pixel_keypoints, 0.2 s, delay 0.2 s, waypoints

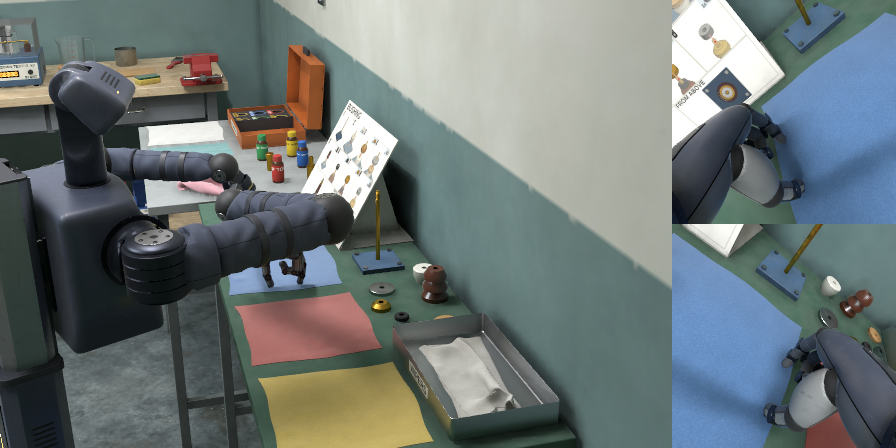R -112 124 1901, 2 91 41, 98 -10 17, 32, tips 15 15 124, 15 79 126, 7 44 74, -10 40 66, -22 39 60. L -155 47 2099, 3 94 34, -98 9 -17, 31, tips 15 -15 125, 15 -79 125, 6 -43 74, -10 -40 66, -21 -39 60. Base. Camera 843, -2 -93 -37

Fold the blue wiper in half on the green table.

R446510501437585500460581501t500500500m500500500r500500500l500500500 L433461501t500500500i500500500m500500500r500500499l500500500 B500500501
